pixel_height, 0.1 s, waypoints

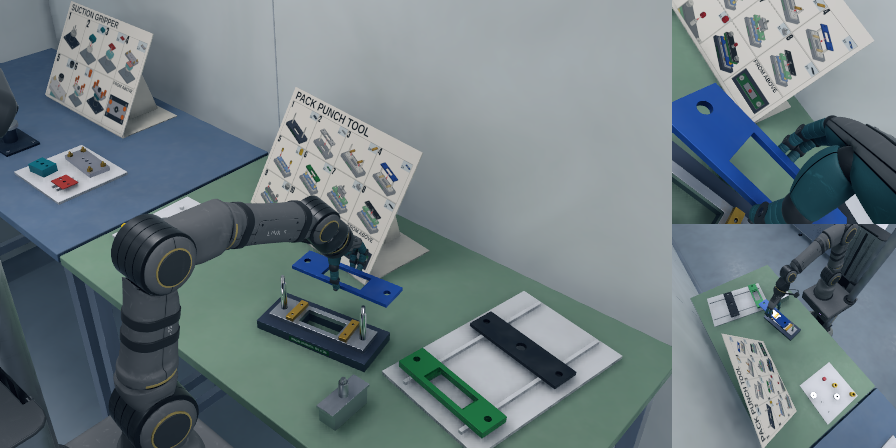R 13 878 1124, 0 100 0, 57 -1 82, 53, tips 12 7 104, 20 72 106, 6 72 105. Base. Camera 1013, 0 56 83, 100 1 0

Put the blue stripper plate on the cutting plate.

R326279130500494501486t502522497i499490499m500488498 B500500500
